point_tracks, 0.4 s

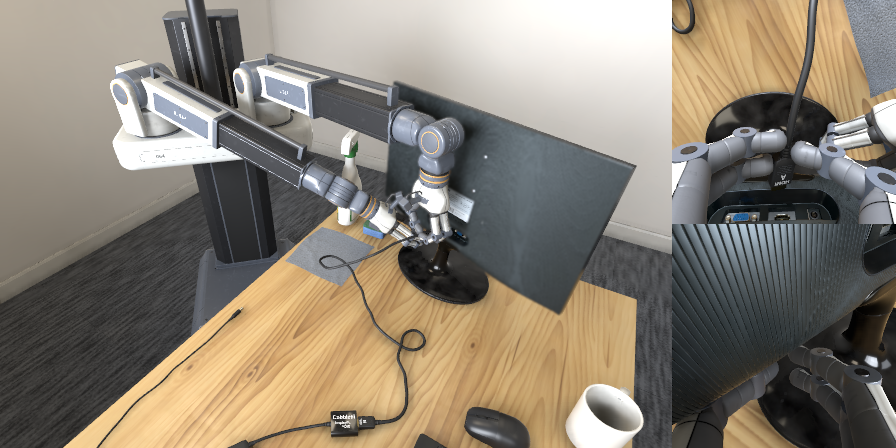R 223 32 1020, 86 45 25, -8 59 -80, 9, tips 0 -14 145, 12 12 147, -12 12 147. L 201 28 880, 0 79 61, -49 -53 69, 8, tips 0 14 131, 12 -6 129, -12 -15 131. Camera 680, -1 -81 -59
0: (381.6, 214.2, 0.990)
1: (418.2, 231.6, 1.031)
2: (419.3, 238.2, 1.008)
3: (0.000, -0.014, 0.145)
4: (0.012, 0.012, 0.147)
5: (-0.012, 0.012, 0.147)
10: (430.3, 191.5, 0.807)
11: (418.6, 232.0, 0.890)
12: (426.4, 238.7, 0.871)
13: (0.000, 0.014, 0.131)
14: (0.012, -0.006, 0.129)
15: (-0.012, -0.015, 0.131)

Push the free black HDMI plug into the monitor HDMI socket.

0: (380.9, 214.8, 0.991)
1: (417.9, 231.5, 1.032)
2: (418.9, 238.3, 1.008)
3: (0.000, -0.014, 0.146)
4: (0.012, 0.013, 0.147)
5: (-0.012, 0.013, 0.147)
10: (424.7, 196.9, 0.801)
11: (415.2, 238.0, 0.882)
12: (420.7, 242.9, 0.868)
13: (0.000, 0.000, 0.122)
14: (0.012, -0.001, 0.126)
15: (-0.012, -0.002, 0.125)
